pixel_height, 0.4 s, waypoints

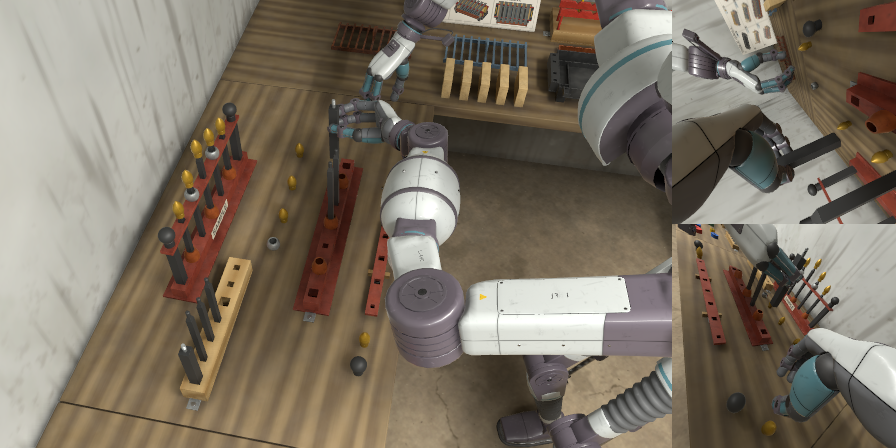R 126 1058 1289, 0 100 0, -86 0 -51, 34, tips 21 31 153, 33 85 155, 9 85 155. L 1 956 1079, -96 21 20, -21 -2 -98, 14, tips 22 -41 153, 34 -76 155, 10 -76 155. Camera 1172, 0 77 63, 100 0 0

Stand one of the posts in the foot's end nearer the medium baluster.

R385098115500500500501t500500500i500500500m500501500 L348130156500501501486t498481494i498510497m498511495
